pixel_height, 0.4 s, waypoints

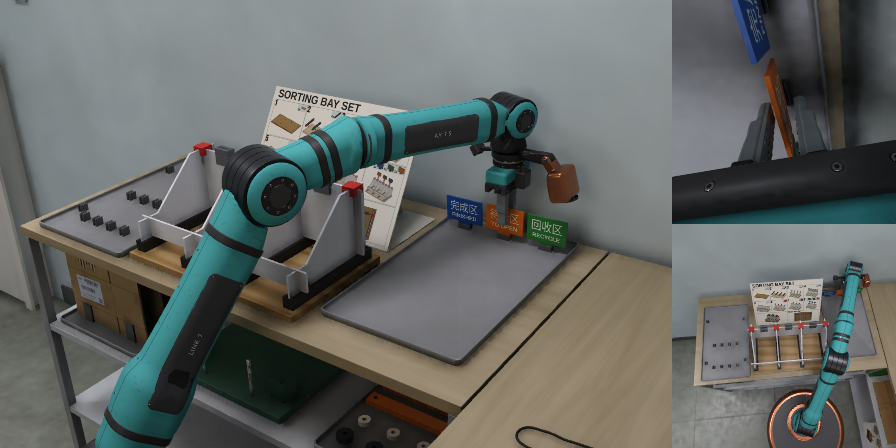R 321 769 1567, 0 100 0, 61 0 79, 21. Base. Camera 827, -2 44 90, 100 5 0

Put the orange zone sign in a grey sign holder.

R505215059501500499479 B500500500
